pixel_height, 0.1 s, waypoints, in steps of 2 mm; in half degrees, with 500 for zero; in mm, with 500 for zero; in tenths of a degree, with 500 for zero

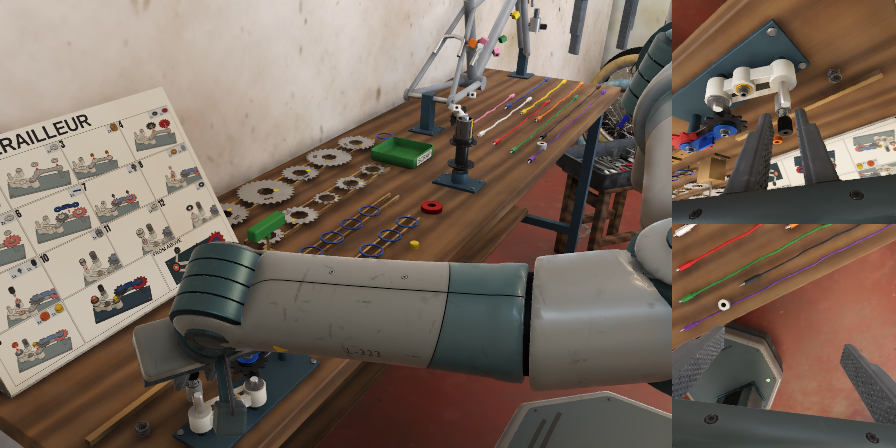R 606 314 1489, 0 100 0, 93 0 37, 128. L -160 481 559, -29 78 56, -89 0 -45, 25. Base. Camera 1323, 0 46 89, 100 0 0

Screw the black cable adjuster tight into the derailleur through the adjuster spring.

R597045505500500500500 L193367423476494487500 B500500500
